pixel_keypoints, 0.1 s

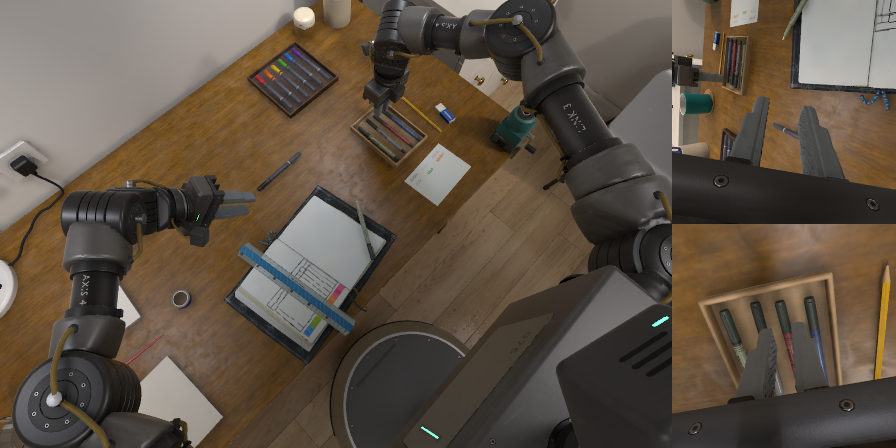R 116 -298 1036, -2 33 94, 70 -67 25, 15. L -177 -39 782, 70 -9 71, -50 65 57, 26. Camera 929, 0 -34 -94

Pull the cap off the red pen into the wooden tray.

R549290522 L350474501
